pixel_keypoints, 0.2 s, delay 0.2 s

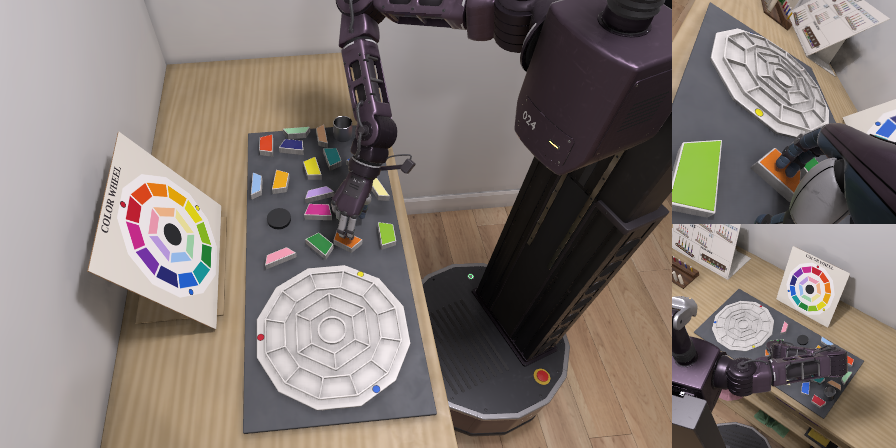R 41 1 1052, 1 59 81, -51 70 -50, 44, tips 13 11 104, 20 68 105, 5 68 106, -8 34 55, -18 33 50. Base. Camera 893, -2 -59 -81

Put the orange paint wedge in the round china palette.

R519451512527487512510522509t500500500i500500500m500500500r500500501l500500500 B500500500
